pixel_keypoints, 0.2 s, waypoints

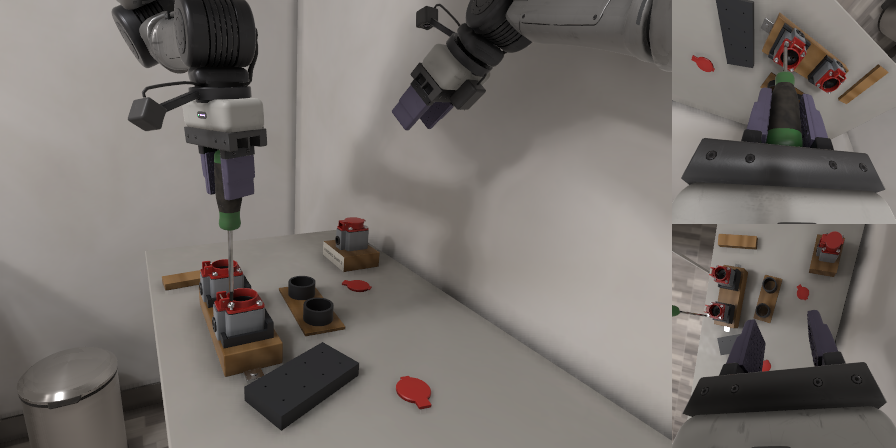R 120 -163 622, -51 55 66, 70 -19 69, 50. L -132 -49 520, 1 94 34, -74 -23 64, 29. Base. Camera 372, 4 -95 -30

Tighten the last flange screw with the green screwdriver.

R637237500 L385289495385439476400441528 B500500500
